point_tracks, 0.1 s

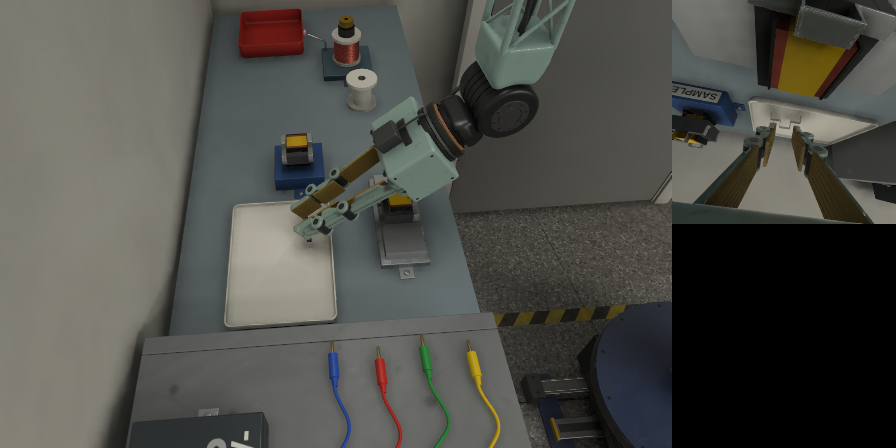R -44 -13 831, -78 48 40, 16 77 -61, 33. Base. Camera 696, -2 -62 -79
0: (367.8, 177.2, 0.784)
1: (306.2, 203.0, 0.847)
2: (310.5, 227.6, 0.815)
base: (0.000, 0.000, 0.000)

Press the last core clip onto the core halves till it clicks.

0: (367.8, 177.0, 0.783)
1: (306.3, 202.8, 0.847)
2: (310.5, 227.5, 0.815)
